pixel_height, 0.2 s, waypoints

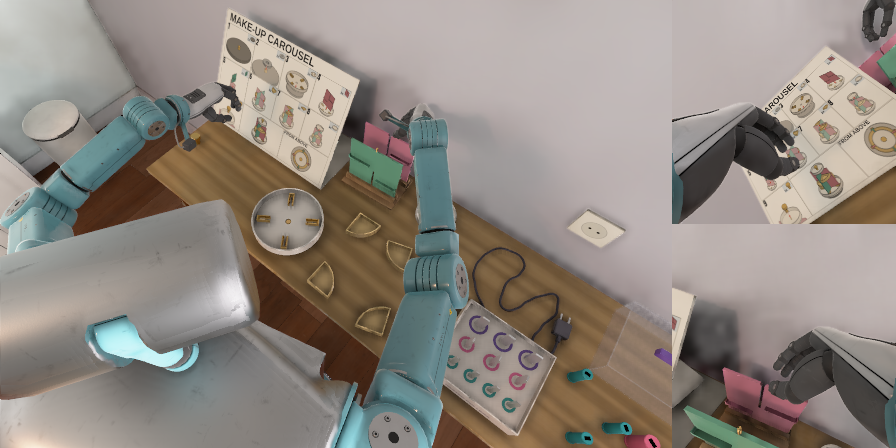R 166 718 655, -35 86 36, 61 -7 79, 16, tips 15 31 124, 24 62 125, 7 62 125. L -260 711 704, 32 87 38, -54 50 -68, 17, tips 15 -31 124, 24 -63 125, 7 -63 125. Base. Camera 923, 1 88 47, 100 -1 0

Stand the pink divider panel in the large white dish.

R400130200501500500501t500500500i500500500m500500500 L230111212500500500499t500500500i500499500m500499500 B500500500
